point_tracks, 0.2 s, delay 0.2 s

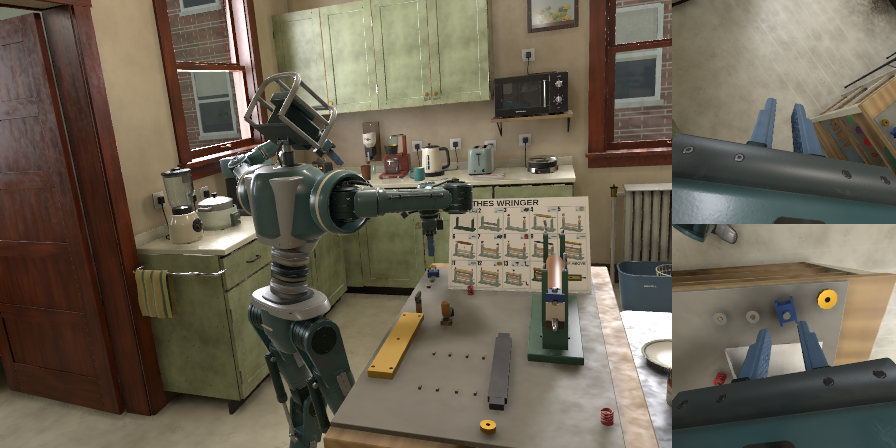R 328 92 1851, 10 97 23, 20 -25 95, 32. L 13 -259 2244, 66 62 43, 41 18 -89, 20. Base. Camera 655, -10 -97 -23
0: (428.3, 216.0, 1.822)
1: (430.2, 252.2, 1.826)
2: (430.6, 247.6, 1.875)
10: (318.7, 141.3, 2.193)
11: (340.1, 161.3, 2.226)
12: (336.1, 160.6, 2.262)
base: (0.000, 0.000, 0.000)

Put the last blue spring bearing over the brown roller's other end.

0: (429.0, 225.4, 1.833)
1: (431.0, 261.3, 1.836)
2: (431.3, 256.5, 1.886)
10: (318.7, 141.3, 2.193)
11: (340.0, 161.3, 2.226)
12: (336.1, 160.6, 2.262)
